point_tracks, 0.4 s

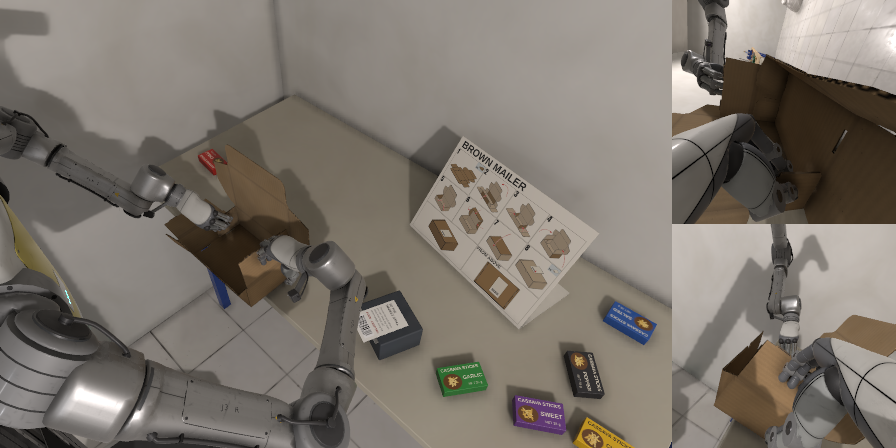R -143 111 1141, -22 47 85, -69 -69 21, 58, tips 13 14 134, 25 88 135, 7 88 135, -11 90 131. L -320 4 1354, 49 24 84, -68 -49 54, 0, tips 16 -33 133, 23 -46 132, 6 -46 132, -11 -52 131. Base. Camera 1890, -1 -68 -73
0: (281.8, 248.0, 1.039)
1: (286.6, 280.8, 1.133)
2: (265.0, 257.7, 1.150)
3: (0.013, 0.014, 0.134)
4: (0.025, 0.088, 0.135)
5: (0.007, 0.088, 0.135)
6: (-0.011, 0.090, 0.131)
10: (191.8, 213.7, 1.254)
11: (221.2, 222.8, 1.359)
12: (225.0, 226.2, 1.349)
13: (0.016, -0.033, 0.133)
14: (0.023, -0.046, 0.132)
15: (0.006, -0.046, 0.132)
16: (-0.011, -0.052, 0.131)
base: (0.000, 0.000, 0.000)

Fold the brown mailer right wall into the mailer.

0: (266.8, 235.2, 1.067)
1: (284.9, 268.7, 1.156)
2: (262.4, 249.1, 1.185)
3: (0.012, 0.013, 0.134)
4: (0.025, 0.089, 0.135)
5: (0.007, 0.091, 0.135)
10: (192.3, 214.2, 1.257)
11: (221.5, 223.6, 1.362)
12: (225.4, 227.0, 1.351)
13: (0.017, -0.069, 0.117)
14: (0.016, -0.025, 0.119)
15: (0.004, -0.036, 0.126)
